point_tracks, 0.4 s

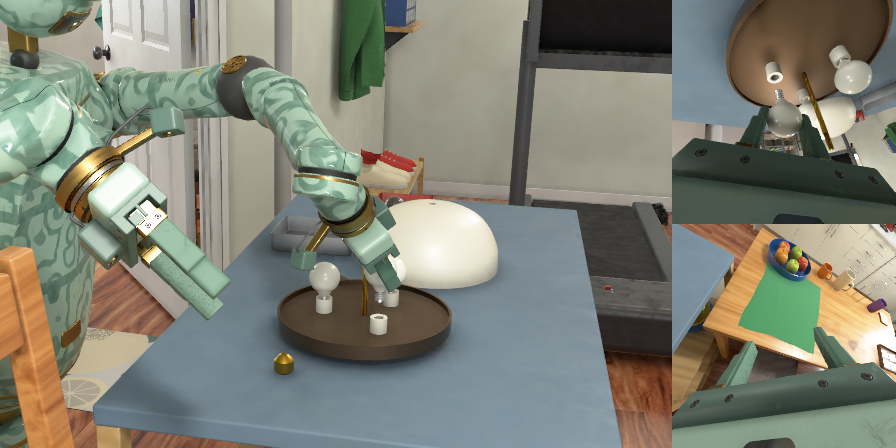R -110 60 773, 73 68 -7, 18 -29 -94, 80. L 62 62 1217, 35 58 74, -47 -57 67, 42. Base. Camera 526, 2 -96 -29
0: (109.4, 197.6, 0.782)
1: (205.4, 304.0, 0.820)
2: (211.0, 278.3, 0.726)
10: (351.2, 217.3, 1.129)
11: (369.3, 255.3, 1.238)
12: (392.4, 283.1, 1.196)
base: (0.000, 0.000, 0.000)

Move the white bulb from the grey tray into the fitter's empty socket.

0: (109.5, 197.8, 0.782)
1: (205.5, 304.2, 0.820)
2: (211.2, 278.5, 0.726)
10: (350.4, 223.0, 1.130)
11: (368.9, 260.9, 1.239)
12: (391.4, 288.1, 1.198)
